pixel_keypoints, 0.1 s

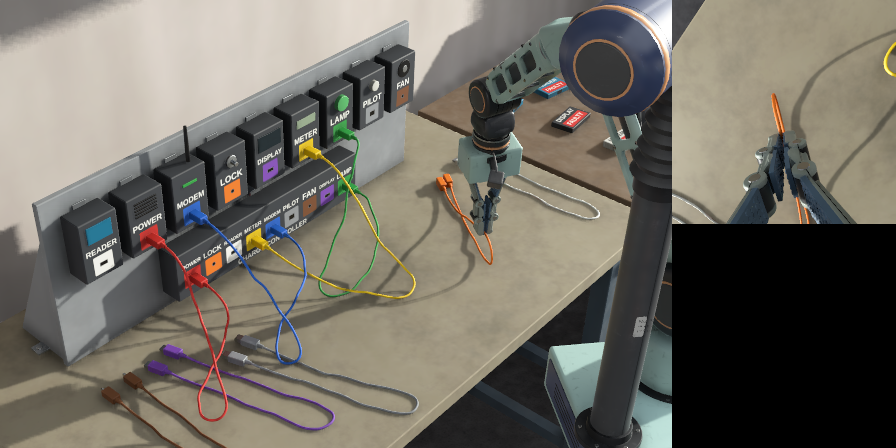R 267 -2 1938, 2 75 66, -96 19 -19, 3. Base. Camera 1209, 0 -81 -58

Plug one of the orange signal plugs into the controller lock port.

R655444493654521493645524493 B500500500
